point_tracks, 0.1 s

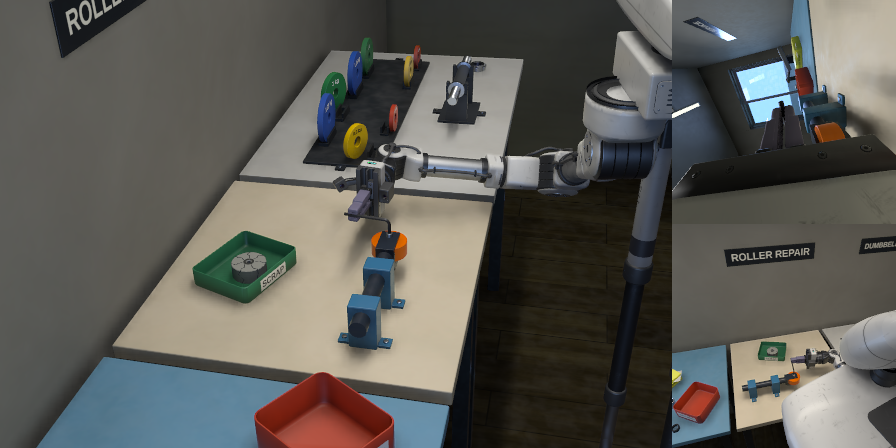R 37 -22 1701, -36 50 -79, 4 85 52, 5. Base. Camera 984, -5 -86 -52
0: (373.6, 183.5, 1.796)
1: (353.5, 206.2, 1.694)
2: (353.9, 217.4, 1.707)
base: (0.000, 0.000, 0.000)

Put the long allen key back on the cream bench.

0: (379.8, 181.2, 1.802)
1: (357.3, 204.9, 1.705)
2: (357.6, 213.6, 1.716)
base: (0.000, 0.000, -0.001)
